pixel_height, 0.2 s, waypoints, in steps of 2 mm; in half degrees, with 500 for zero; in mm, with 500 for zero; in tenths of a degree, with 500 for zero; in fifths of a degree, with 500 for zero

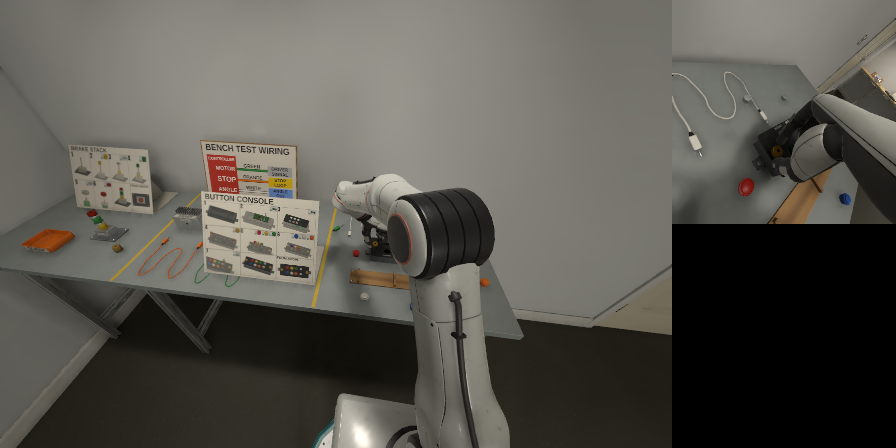R 156 648 638, 1 100 1, 93 -1 37, 13, tips 17 41 177, 28 87 178, 10 63 98, -14 59 88, -31 58 79. Base. Head 8 41. Camera 1578, 0 66 75, 100 0 0

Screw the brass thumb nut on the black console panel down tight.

R375241465500500500490t486508500i512493500m500500499r500500500l500500499 B500500500 E499500
